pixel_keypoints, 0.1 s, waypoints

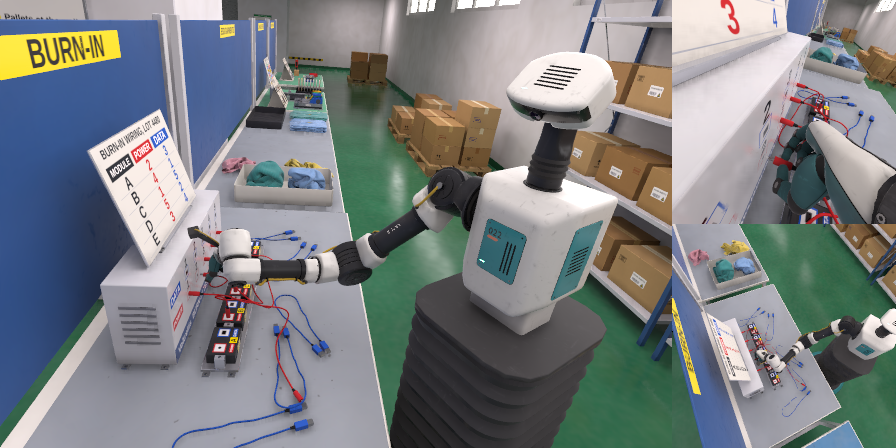R -357 151 1140, -50 79 37, -4 -44 90, 1, tips 18 35 106, 19 56 108, 7 46 62, -10 43 55, -22 42 51. Base. Camera 1619, 8 -89 -44

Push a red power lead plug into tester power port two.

R388530499372580503373577496t501508496i501492495m500500500r500500500l501500500 B500500500
